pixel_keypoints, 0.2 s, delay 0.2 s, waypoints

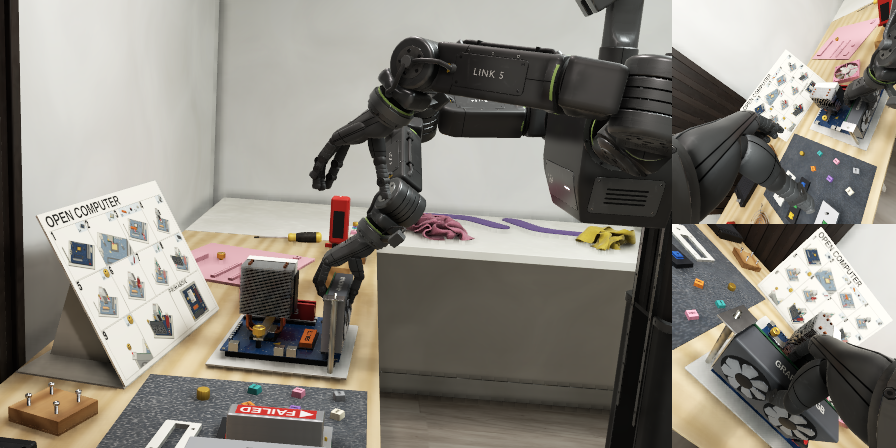R 5 130 1344, -6 97 23, -100 -6 0, 29, tips 14 20 104, 15 62 105, 2 61 105, -11 60 102, -23 72 93. L 27 -52 1072, -7 98 20, 85 16 -51, 81, tips 13 10 103, 18 -89 104, 3 -90 105, -11 -90 102, -24 -88 86. Base. Camera 513, 6 -98 -20

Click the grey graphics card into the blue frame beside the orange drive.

R505520502511617502492615502t505546472i502470488m501483494r500494498l500500500 L523319500548452500488438500 B500500500
